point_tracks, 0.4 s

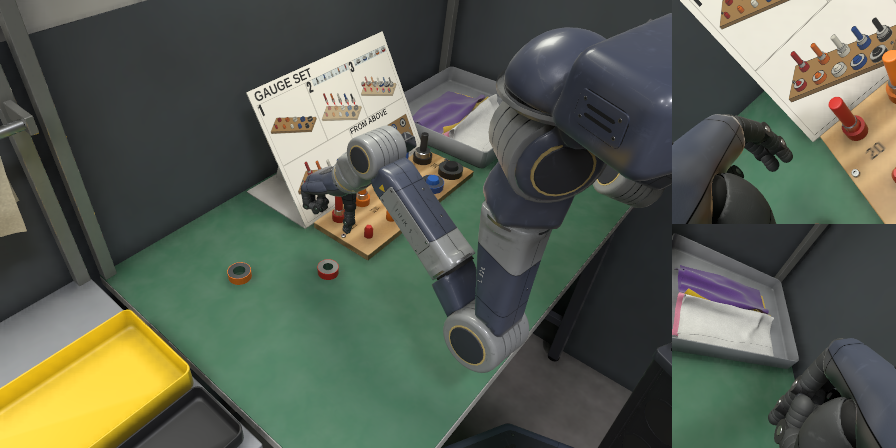R 572 -283 1116, -3 70 71, -31 -68 66, 0, tips 21 44 80, 17 48 124, 6 43 74, -10 40 66, -22 39 60. L -6 -15 1019, -1 75 66, 66 50 -56, 62, tips 15 -8 124, 24 -85 125, 6 -85 125, -10 -40 66, -22 -40 59. Base. Camera 1602, 0 -76 -65
0: (641.1, 28.0, 1.030)
1: (618.9, 86.8, 1.109)
2: (612.5, 81.7, 1.122)
3: (0.021, 0.044, 0.080)
4: (0.017, 0.048, 0.124)
5: (0.006, 0.043, 0.074)
6: (-0.010, 0.040, 0.066)
7: (-0.022, 0.039, 0.060)
10: (332.2, 162.0, 0.940)
11: (346.4, 226.2, 0.996)
12: (317.4, 204.5, 1.042)
13: (0.015, -0.008, 0.124)
14: (0.024, -0.085, 0.125)
15: (0.006, -0.085, 0.125)
16: (-0.010, -0.040, 0.066)
17: (-0.022, -0.040, 0.059)
base: (0.000, 0.000, 0.000)

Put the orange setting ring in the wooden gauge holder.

0: (640.8, 27.9, 1.030)
1: (618.6, 86.8, 1.109)
2: (612.2, 81.7, 1.122)
3: (0.021, 0.044, 0.081)
4: (0.017, 0.047, 0.124)
7: (-0.023, 0.039, 0.060)
10: (280.4, 172.2, 0.924)
11: (299.6, 235.6, 0.983)
12: (267.9, 215.6, 1.023)
15: (0.006, -0.086, 0.125)
16: (-0.010, -0.041, 0.065)
17: (-0.021, -0.040, 0.059)
